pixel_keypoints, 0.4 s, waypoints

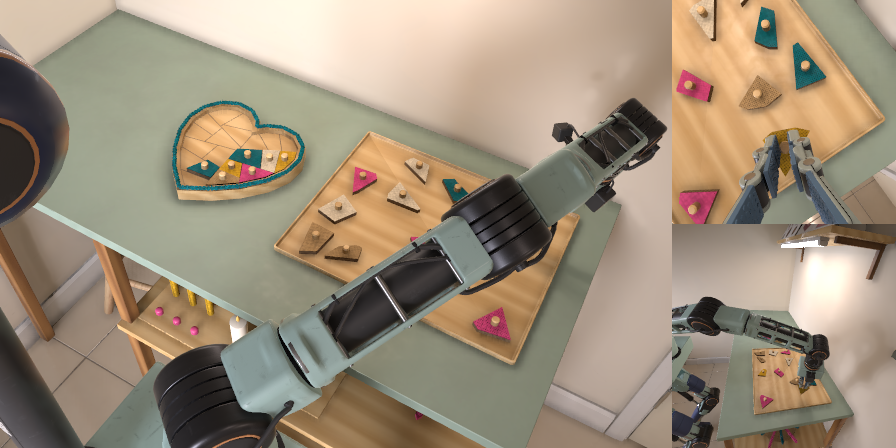R 358 -2 1186, -21 47 86, 76 -47 44, 13. Base. Camera 974, 4 -66 -75

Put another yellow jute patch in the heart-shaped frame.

R737439493698495496705488491
